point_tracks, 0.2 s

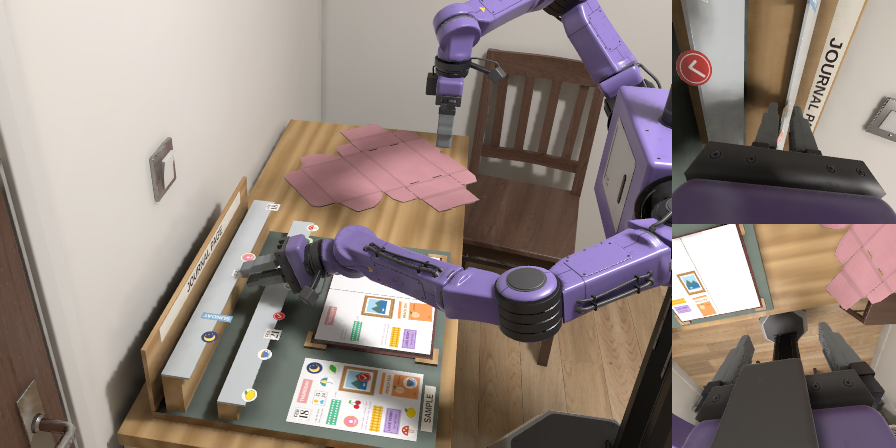R 221 -190 1450, -2 84 55, 18 -54 82, 94. L -158 93 1335, -92 21 33, -35 -82 -46, 19. Base. Camera 919, 2 -84 -55
0: (450.6, 72.9, 1.384)
1: (442.6, 141.7, 1.403)
2: (445.6, 117.5, 1.497)
10: (308.8, 260.3, 1.295)
11: (246.1, 264.3, 1.326)
12: (254.6, 280.9, 1.344)
base: (0.000, 0.000, 0.000)

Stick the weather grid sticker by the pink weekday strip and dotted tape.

0: (450.7, 72.9, 1.384)
1: (442.7, 141.8, 1.403)
2: (445.7, 117.5, 1.497)
10: (307.2, 259.6, 1.295)
11: (244.4, 263.6, 1.326)
12: (253.0, 280.2, 1.344)
